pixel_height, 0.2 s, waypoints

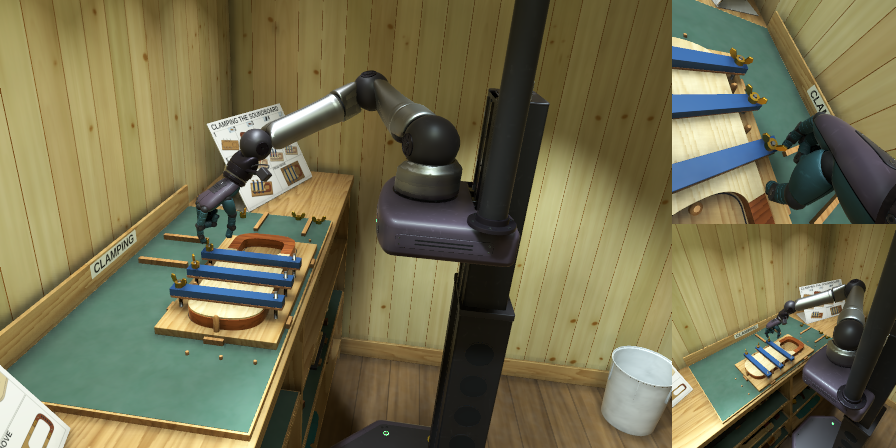R -261 540 1120, 0 100 0, -83 0 -55, 30, tips 15 16 124, 14 79 125, 6 43 74, -10 40 66, -21 39 59. Base. Camera 647, 2 41 91, 100 -5 0

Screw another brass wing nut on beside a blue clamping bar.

R214234109499500501499t500500500i500496500m500500499r500500500l500500499 B499500500
